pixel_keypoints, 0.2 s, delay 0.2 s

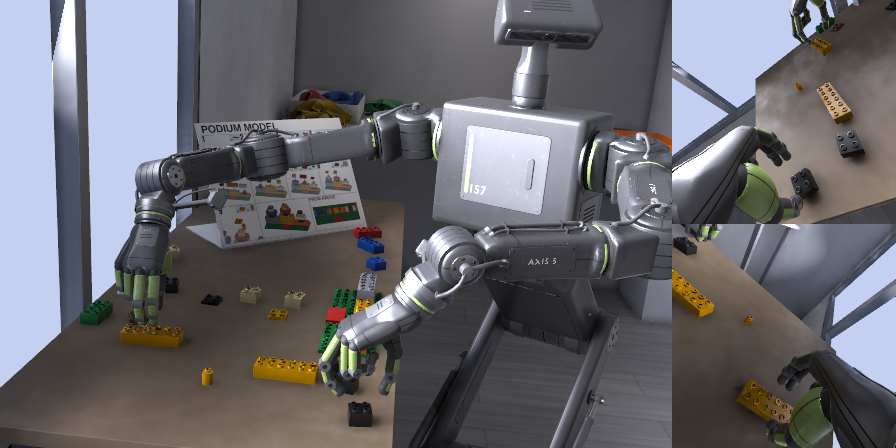R -298 141 1268, -6 96 28, -4 27 -96, 46, tips 15 16 124, 24 77 125, 6 77 125, -10 40 66, -21 39 59. L 35 218 1060, -7 96 27, 100 6 7, 46, tips 15 -16 124, 24 -77 125, 7 -77 125, -10 -40 66, -21 -40 59. Base. Camera 1293, 6 -96 -27

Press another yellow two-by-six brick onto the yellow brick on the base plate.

R316542503321636500312657506t501503500i500498500m500499500r499500500l500500501 L532615500t500500500i500500500l500500500 B500500500
